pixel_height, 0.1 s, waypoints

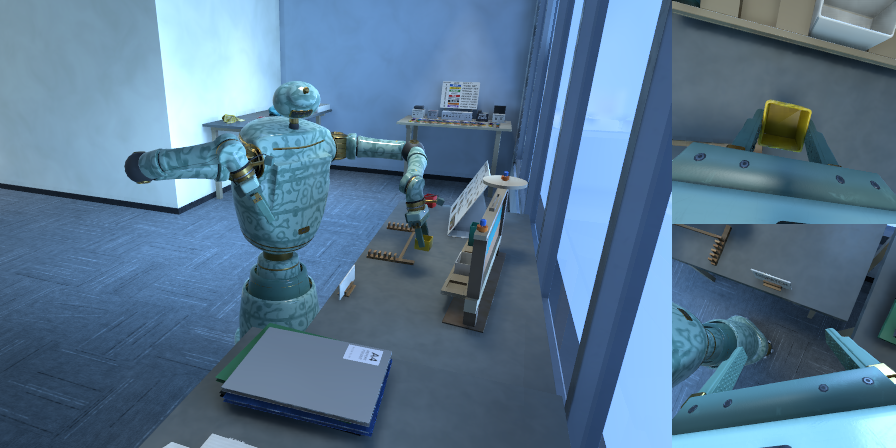R -195 434 1265, 46 88 12, 25 0 -97, 110. L 328 624 1515, 26 96 -12, -44 1 -90, 53. Base. Camera 744, 1 35 94, 100 -2 0

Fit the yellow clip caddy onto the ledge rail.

R266210310500500500500 L438240120498502500490 B500500499
